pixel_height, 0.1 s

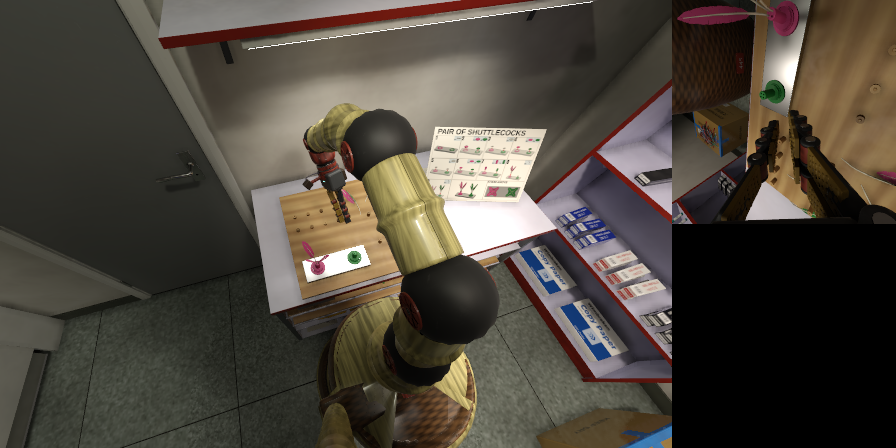R 34 746 485, 32 84 -45, -43 55 72, 13. Camera 898, 0 85 52, 100 0 0

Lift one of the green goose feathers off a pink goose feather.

R348212137522538495500
